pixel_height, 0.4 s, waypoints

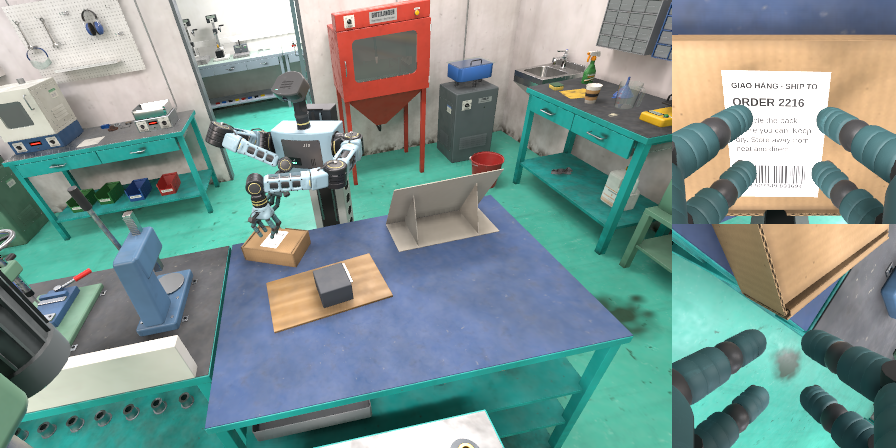R -424 813 1285, -54 74 -41, -43 -66 -61, 18, tips 19 -17 131, 19 17 131, -19 17 131, -19 -17 131. L -381 818 1120, -1 100 -3, -94 0 33, 34, tips 18 25 131, 19 -25 132, -19 -25 132, -19 25 132. Base. Camera 936, -8 58 81, 99 13 0

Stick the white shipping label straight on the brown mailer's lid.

R264209123498500501501i500500500m500500500r500500500 L285219177499500500502t501501500i500498500m500498500r500502500 B500500500
